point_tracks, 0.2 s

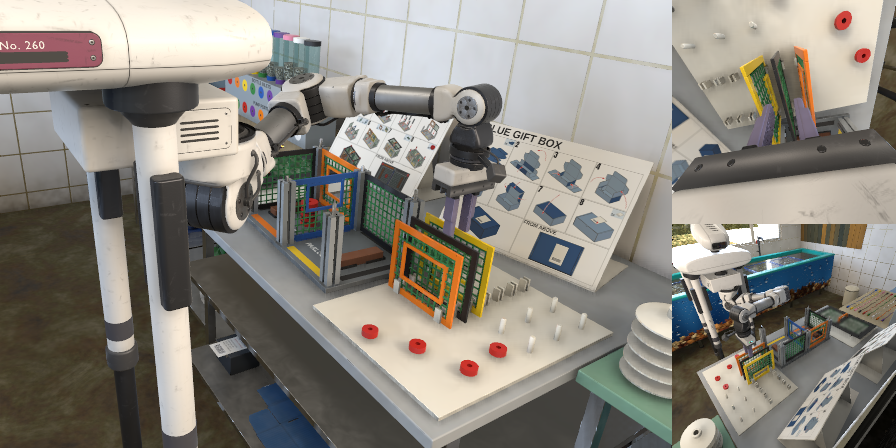R 221 4 1062, -6 91 41, -83 18 -53, 29. Base. Camera 1405, 6 -91 -41
0: (466.0, 162.6, 1.013)
1: (465.1, 222.7, 1.075)
2: (446.0, 227.5, 1.049)
base: (0.000, 0.000, 0.000)

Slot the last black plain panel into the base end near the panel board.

0: (464.9, 169.3, 1.018)
1: (464.1, 228.8, 1.080)
2: (445.0, 233.7, 1.055)
